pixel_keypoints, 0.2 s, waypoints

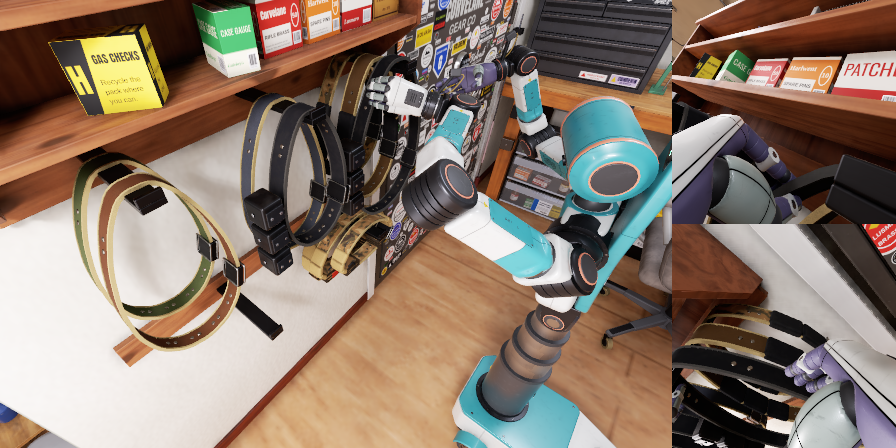R 345 -398 1005, -65 61 -46, -69 -22 69, 93, tips 15 -10 122, 21 103 119, 4 105 123, -13 105 119, -28 101 98. L 96 -345 863, -65 -38 66, 71 0 70, 0, tips 14 -39 122, 21 -52 120, 5 -54 123, -12 -54 119, -28 -52 107. Camera 1702, -4 -74 -67

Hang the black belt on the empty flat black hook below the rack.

R637267500 L577287483540281484535277485t507464479i498518492m500513494r501506498l501502499
